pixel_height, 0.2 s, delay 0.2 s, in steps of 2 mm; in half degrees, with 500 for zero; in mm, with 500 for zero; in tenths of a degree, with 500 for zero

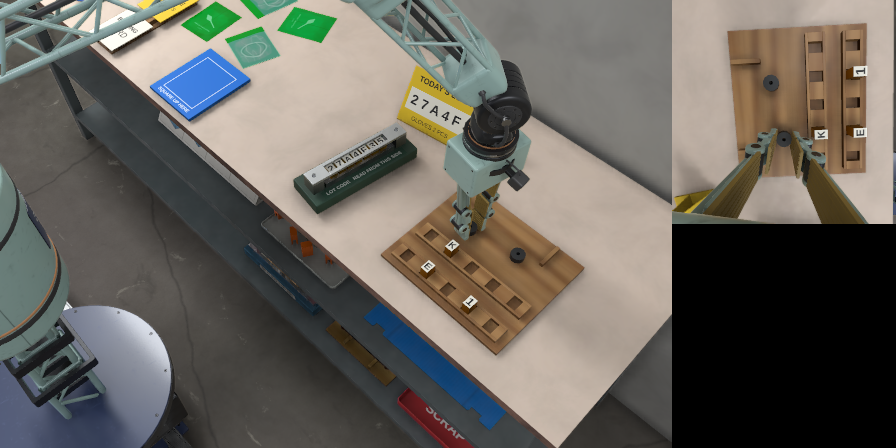R 232 1128 780, 0 100 0, -85 0 -53, 27. Base. Camera 1986, -2 82 57, 100 3 0

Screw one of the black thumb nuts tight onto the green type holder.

R472210446500498500492 B500500500
